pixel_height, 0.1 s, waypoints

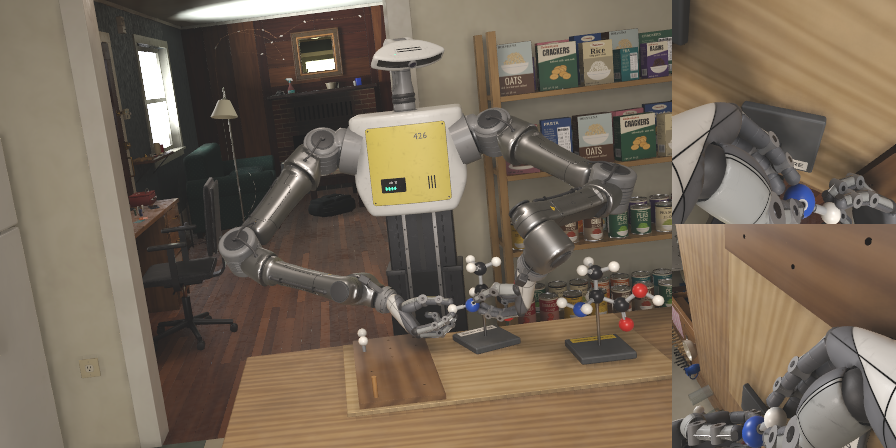R 189 544 1638, 93 -23 -27, 6 85 -52, 16, tips 16 34 135, 26 66 137, 7 66 136, -11 44 71. L 262 528 1607, -79 22 57, -42 -87 -25, 13, tips 16 -36 134, 25 -65 135, 7 -66 135, -11 -44 72. Base. Camera 648, -2 19 98, 99 12 0

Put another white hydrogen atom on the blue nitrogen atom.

R447309103500500500485t500500499i499499499m500494500r500500500 L480303119501500499501t500500500i500500500m500500500r500501500 B500500500
